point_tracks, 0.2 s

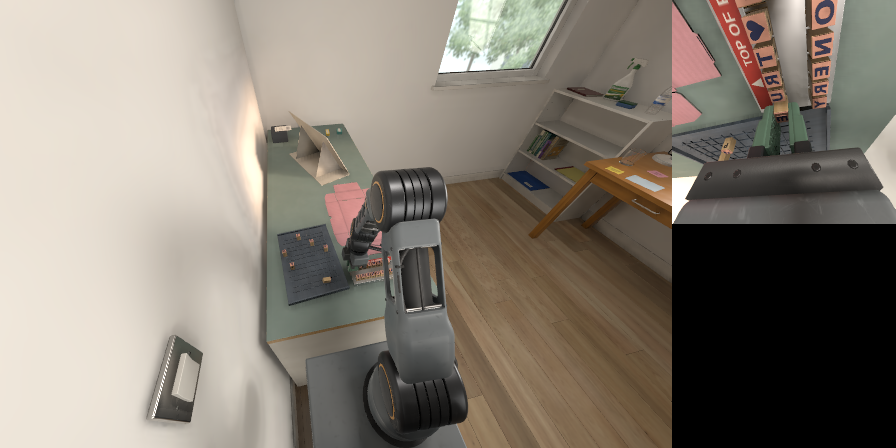R 61 152 822, -12 71 70, 20 70 -68, 14. Base. Head -11 46. Camera 746, 0 -70 -72
0: (357.9, 243.4, 0.738)
1: (350.6, 260.7, 0.833)
2: (352.9, 268.3, 0.810)
base: (0.000, 0.000, 0.000)
head: (-0.201, 0.800)

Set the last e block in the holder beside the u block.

0: (357.7, 244.8, 0.743)
1: (350.6, 262.4, 0.837)
2: (352.6, 268.9, 0.817)
head: (-0.202, 0.798)
